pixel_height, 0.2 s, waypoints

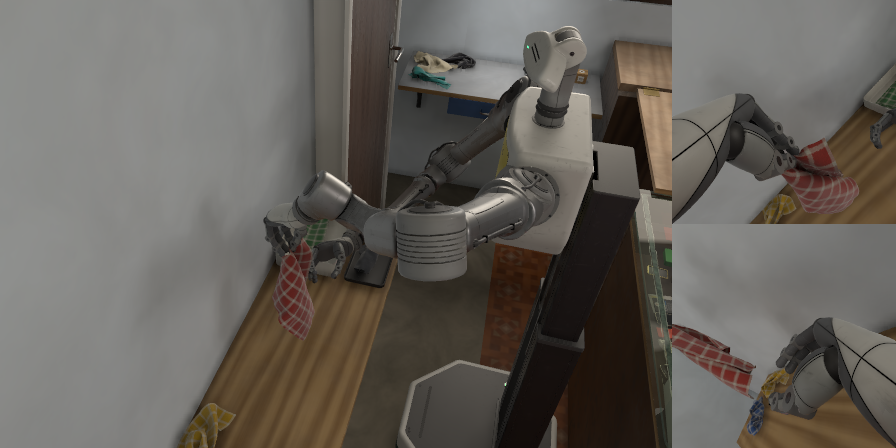R -20 1181 1143, -9 3 -100, -100 4 9, 36, tips 14 25 134, 25 77 136, 7 77 136, -12 77 131. L -97 934 991, 0 100 0, 85 0 -53, 0, tips 17 -42 134, 27 -53 135, 7 -53 136, -12 -52 132. Base. Camera 1371, 1 66 75, 100 -1 0

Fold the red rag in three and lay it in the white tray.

R324269199485505500500t500500500r500500500 L288230471500500500500t503477490i494513494m499508496r500500500 B500500500
